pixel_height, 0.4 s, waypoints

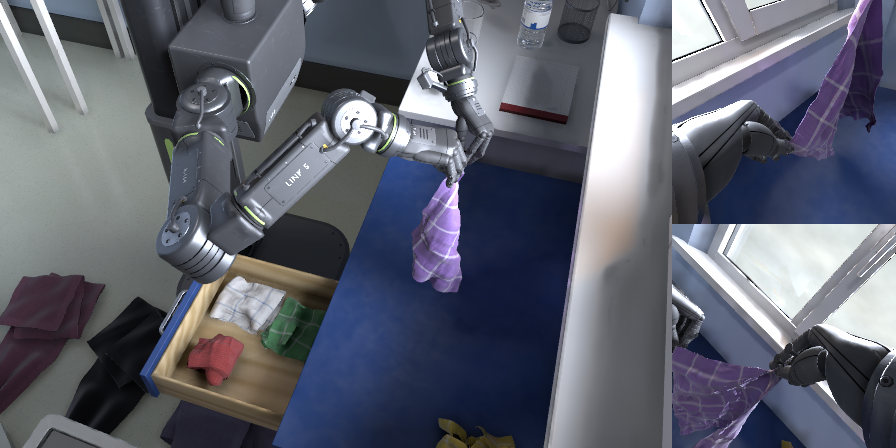R 154 746 726, 36 93 4, 93 -36 -5, 0, tips 12 39 103, 22 40 105, 3 43 106, -10 38 102, -23 40 92. L 209 877 877, -25 90 -35, -77 3 63, 0, tips 12 -38 105, 17 -44 106, 3 -39 105, -11 -38 103, -23 -40 91. Base. Camera 1217, -2 77 64, 100 3 0

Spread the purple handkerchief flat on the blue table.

R454179436504501505500t503518491i494491495m501492496r500500500l500501500 L469141350516492475500t503476490i499516493m501506496r500500500l500500500 B500500500
